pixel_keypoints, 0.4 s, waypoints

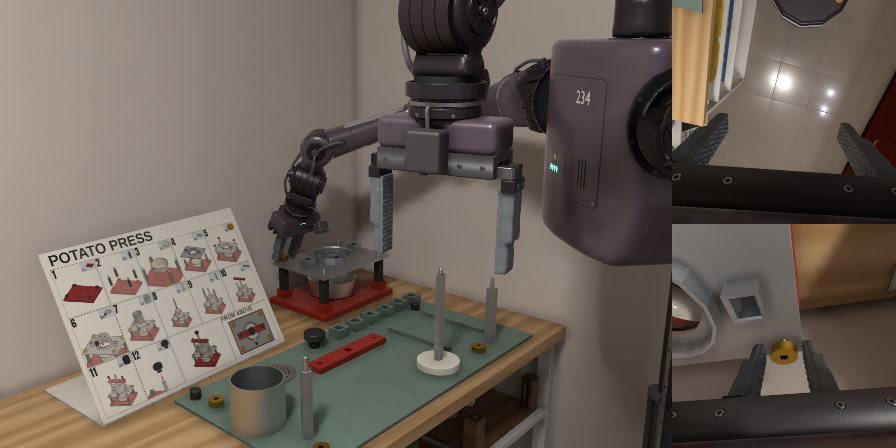R -119 69 1631, -28 79 55, -73 19 -65, 36. L 96 22 650, 1 97 26, 84 13 -53, 110. Base. Camera 615, -1 -97 -26

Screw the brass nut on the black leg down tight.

R470476521451537507445548497 L607340500 B500500500
